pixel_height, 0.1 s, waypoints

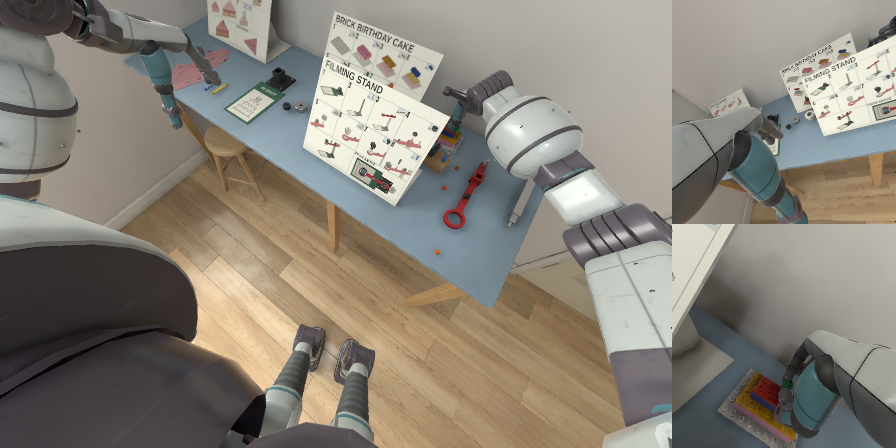R 431 612 684, -5 99 9, 50 -6 87, 2, tips 24 41 132, 27 72 135, 9 56 79. L -306 331 448, 0 100 0, -31 0 -95, 119, tips 21 14 152, 30 -130 154, 6 -130 154. Base. Camera 678, 0 91 41, 100 0 0

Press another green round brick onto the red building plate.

R449122066499500500498t501508497i501492496m500500500 L194096347 B500500500
